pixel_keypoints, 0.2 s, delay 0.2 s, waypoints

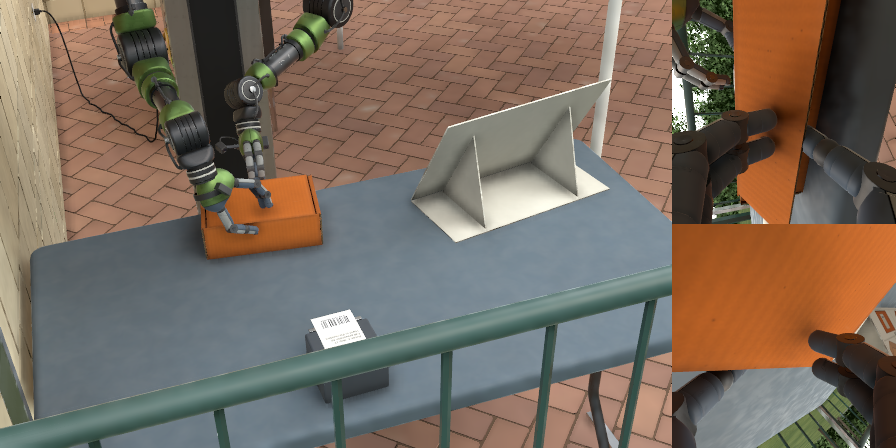R -165 -20 1888, 72 44 54, 38 -90 23, 44, tips 0 -34 146, 12 26 146, -12 28 146. L -184 -103 2073, 18 76 -62, 0 63 78, 12, tips 0 16 145, 12 -14 144, -12 -13 145. Base. Camera 1876, -5 -82 -57

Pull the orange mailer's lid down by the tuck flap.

R378450491417498502427463496t500511498i500501500m500500500 L414366483419422477419413482t500491497i500505499m500505499 B499500500
